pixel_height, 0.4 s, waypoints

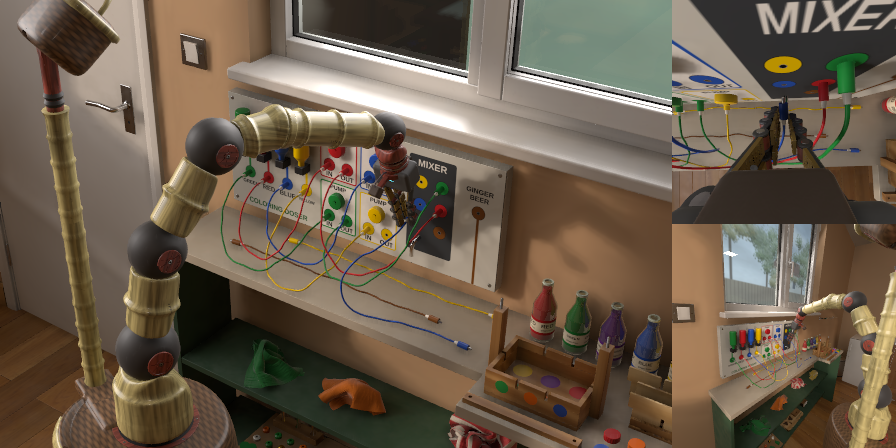R 169 1130 1993, 21 93 30, 82 0 -57, 13. Base. Camera 1346, 0 50 87, 100 0 0

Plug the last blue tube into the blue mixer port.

R410211222500500500498 B500500500
